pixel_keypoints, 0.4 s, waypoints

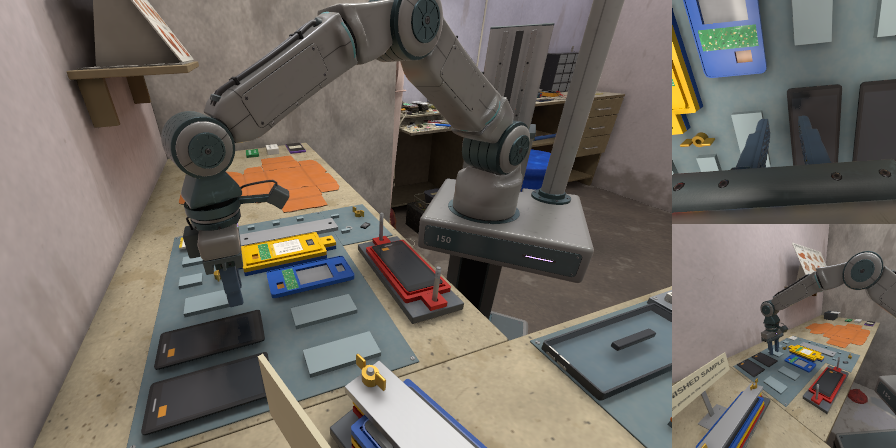R -155 100 497, 4 88 48, 31 44 -84, 30. Base. Camera 371, -4 -88 -47

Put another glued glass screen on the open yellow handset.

R351540420373628431372665425 B500500500
